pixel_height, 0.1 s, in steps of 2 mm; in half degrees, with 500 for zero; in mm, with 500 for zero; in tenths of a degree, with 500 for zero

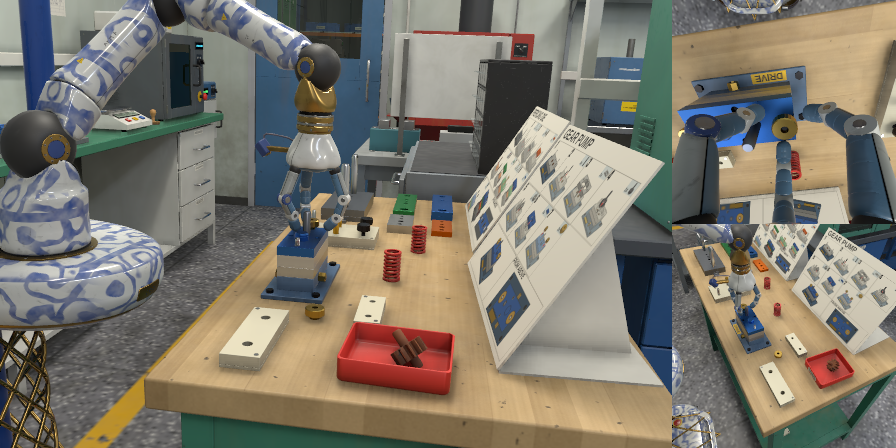R -34 267 1049, -2 100 1, 73 1 69, 47, tips 0 -31 146, 27 15 146, -28 16 146. Base. Camera 1210, 1 25 97, 100 -4 0

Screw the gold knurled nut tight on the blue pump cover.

R309219472499496500501t500500500i500500500m500500500 B500500500
